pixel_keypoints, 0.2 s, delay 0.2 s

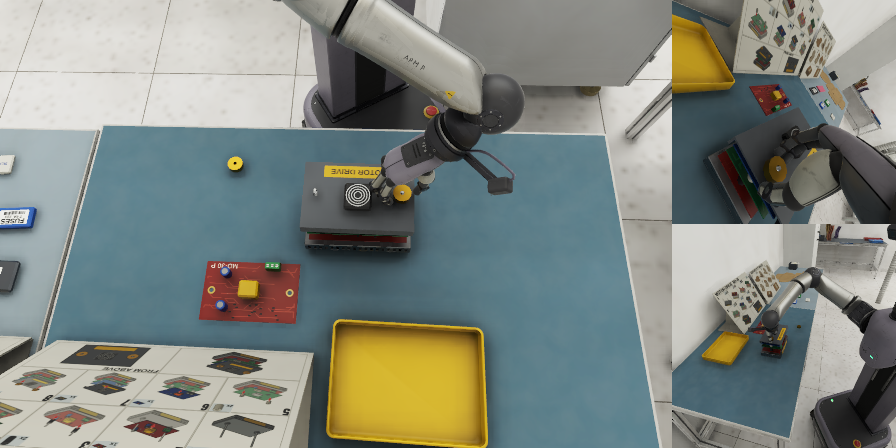R 100 -47 717, 5 36 93, -98 19 -3, 33, tips 12 16 104, 20 61 106, 5 62 105, -8 34 55. Base. Camera 775, -5 -36 -93

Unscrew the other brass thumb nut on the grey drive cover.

R573393500579448500552456500t500505500i500494500m500495500r500500500 B500500500
